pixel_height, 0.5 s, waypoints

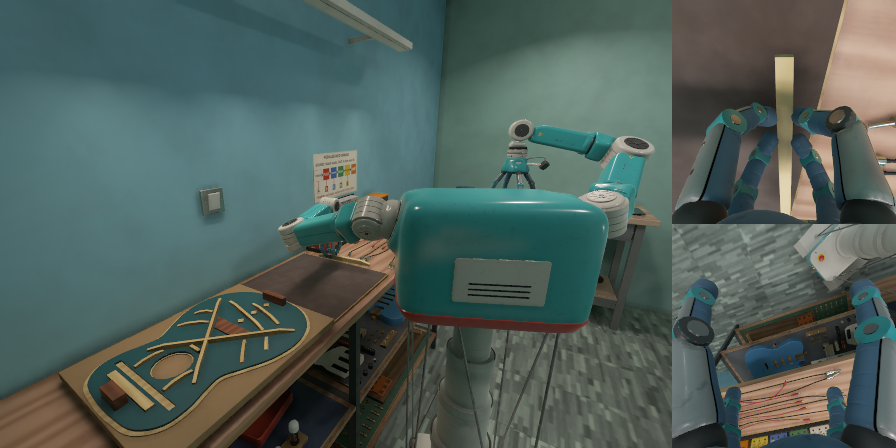R 610 210 1064, 0 100 0, -99 0 14, 126, tips 0 -73 123, 72 0 123, 0 72 123, -72 0 123. L -32 497 1251, 0 100 0, -30 0 95, 20, tips 0 18 123, 16 0 123, 0 -16 124, -18 0 123. Base. Camera 556, 0 28 96, 100 2 0

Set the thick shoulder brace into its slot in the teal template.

R511193346 L317254095500451500485t500497499i497500499m500504498r503500499 B500500500
